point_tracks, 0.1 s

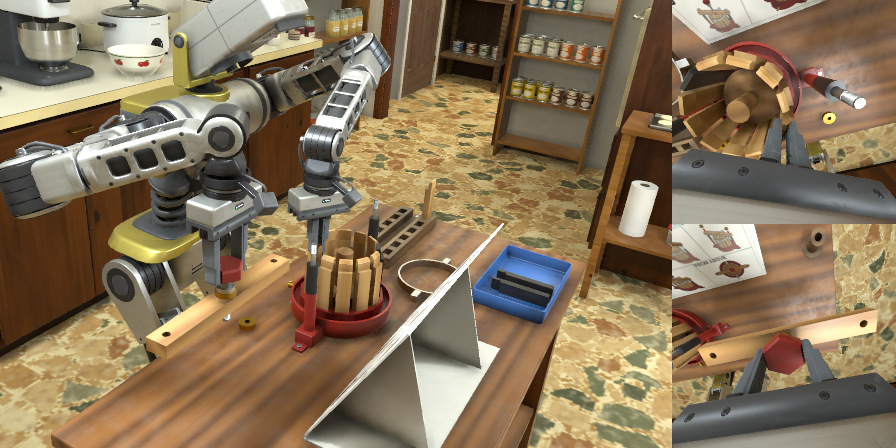R -161 64 956, -7 90 43, -50 35 -80, 48. L -37 43 1268, -7 90 44, -86 17 -48, 8. Base. Camera 764, 7 -90 -44
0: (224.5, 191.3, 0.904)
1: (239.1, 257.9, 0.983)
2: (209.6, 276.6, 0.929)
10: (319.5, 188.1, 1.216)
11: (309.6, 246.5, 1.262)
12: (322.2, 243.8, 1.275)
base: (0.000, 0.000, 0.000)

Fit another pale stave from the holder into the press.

0: (224.5, 190.3, 0.903)
1: (237.0, 258.3, 0.978)
2: (211.9, 274.1, 0.932)
10: (319.1, 193.5, 1.221)
11: (311.1, 251.1, 1.268)
12: (320.1, 249.2, 1.278)
